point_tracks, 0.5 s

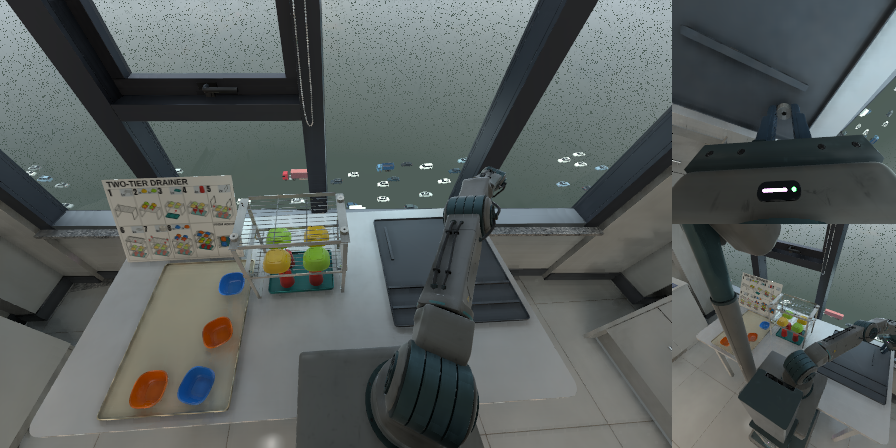R 521 -4 1015, 0 66 75, -55 -63 55, 20. Base. Camera 791, 0 -66 -75
0: (477.0, 200.4, 0.925)
1: (468.7, 225.2, 1.004)
2: (460.4, 218.9, 1.026)
base: (0.000, 0.000, 0.000)

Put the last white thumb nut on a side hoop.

0: (472.2, 184.4, 0.851)
1: (461.2, 210.4, 0.938)
2: (455.8, 208.2, 0.945)
